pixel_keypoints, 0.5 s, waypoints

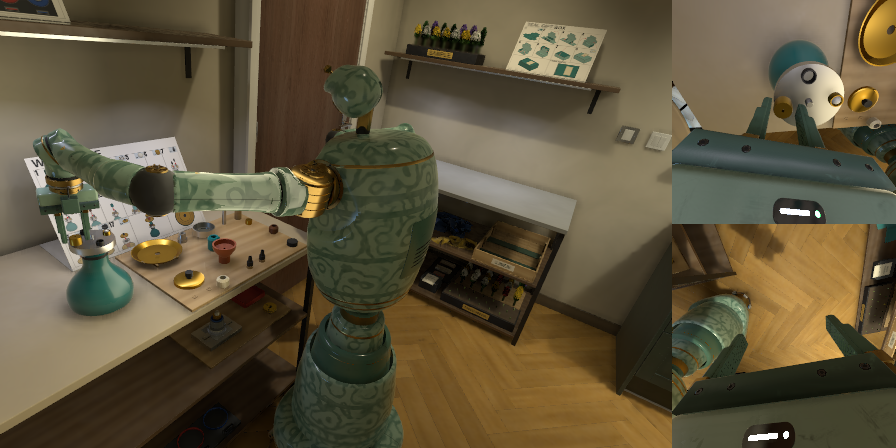R 254 -178 1654, -13 89 44, 54 -31 78, 110. L -618 28 914, -13 89 44, 80 -17 58, 34. Base. Camera 716, 13 -89 -44

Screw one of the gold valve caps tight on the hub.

R563397500 L232446499246508509235524491 B500500500
